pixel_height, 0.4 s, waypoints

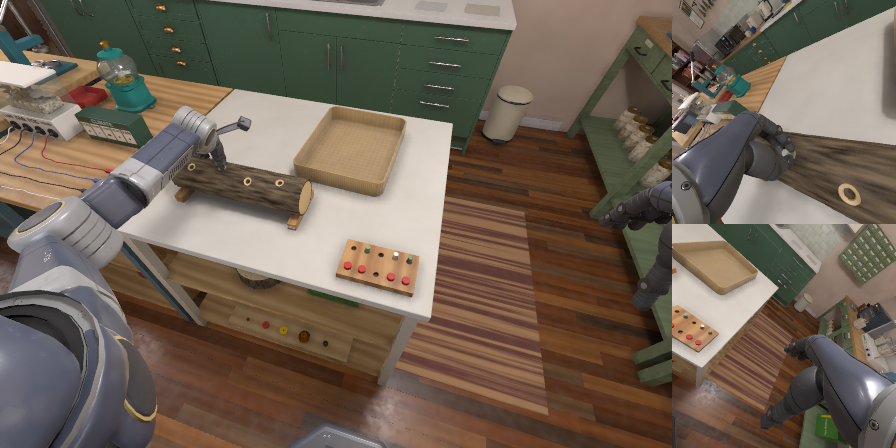R 349 305 206, 0 100 0, 27 0 96, 96, tips 15 -12 123, 21 106 124, 4 106 125, -13 107 122, -28 104 102. L -320 541 673, -1 99 10, 40 10 -91, 1, tips 15 -38 124, 24 -53 125, 6 -56 125, -10 -43 56, -22 -42 51. Camera 670, 0 77 64, 100 0 0

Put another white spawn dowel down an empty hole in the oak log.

R626255364500500500500 L220163129500500500505t500503500i500497500m500497500r500500500l501501500
